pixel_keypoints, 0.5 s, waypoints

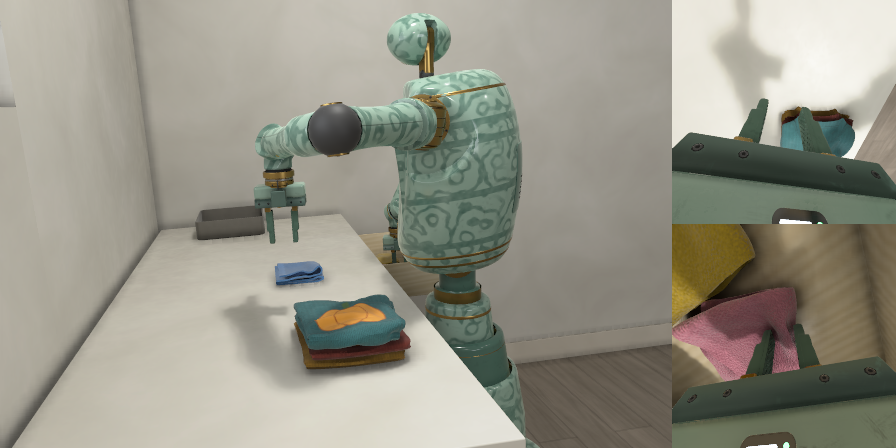R 231 158 2057, 8 97 22, 98 -5 -17, 26. L -118 30 1300, 6 97 21, 100 -6 -2, 41. Base. Camera 1282, -6 -97 -22

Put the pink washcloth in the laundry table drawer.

R560517501557565500567565501 L443440500 B500500500
